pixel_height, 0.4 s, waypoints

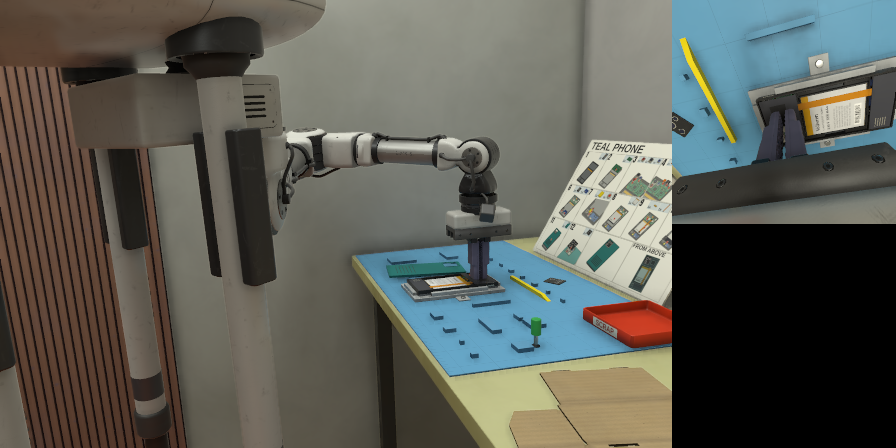R 256 313 978, 0 100 1, -99 0 -16, 5. Base. Camera 346, -1 20 98, 100 6 0

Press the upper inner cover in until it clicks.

R478277020500500500502 B500500500
